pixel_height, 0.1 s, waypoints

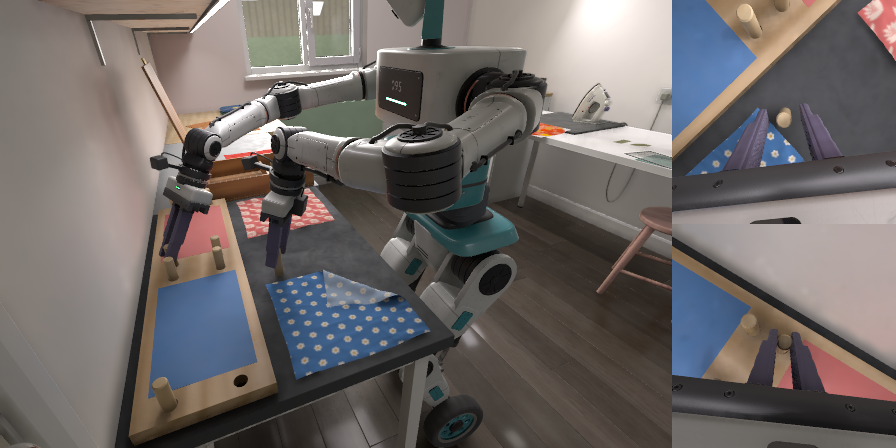R -392 416 632, -37 85 -38, -72 0 69, 18. L -146 420 622, -23 97 5, 21 0 98, 45. Base. Camera 475, -1 49 87, 100 3 0

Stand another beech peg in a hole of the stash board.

R168254054500500500514 L276256049500500500469 B500500500
